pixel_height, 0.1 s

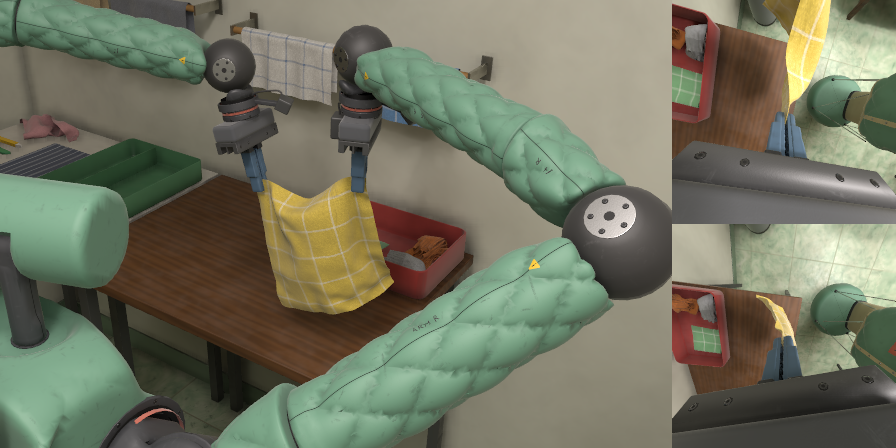R 45 537 1112, 0 100 0, -23 0 -97, 2. L -124 588 1210, 22 96 -14, -54 1 -84, 2. Camera 903, 1 48 88, 100 -2 0

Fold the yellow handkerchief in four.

R362188360500517500501 L259176329507500510501
